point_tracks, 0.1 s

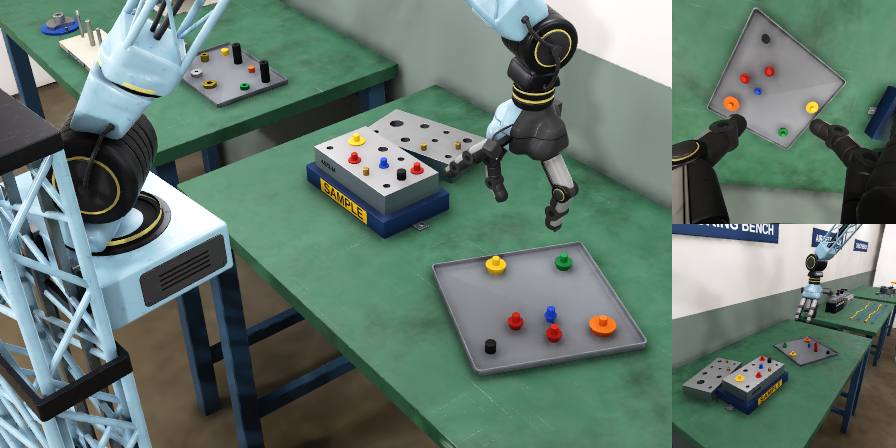R 290 -36 1458, 4 80 59, -66 -42 62, 79, tips 0 -59 176, 30 125 157, 0 43 178, -30 125 157. Camera 1040, -6 -82 -57
0: (528.5, 133.4, 1.387)
1: (547.7, 213.2, 1.428)
2: (497.9, 187.3, 1.489)
3: (0.000, -0.059, 0.176)
4: (0.030, 0.125, 0.157)
5: (0.000, 0.043, 0.178)
6: (-0.030, 0.125, 0.157)

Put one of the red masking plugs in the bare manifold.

0: (534.9, 150.3, 1.388)
1: (548.7, 226.9, 1.435)
2: (508.0, 204.8, 1.484)
3: (0.000, -0.049, 0.176)
5: (0.000, 0.032, 0.178)
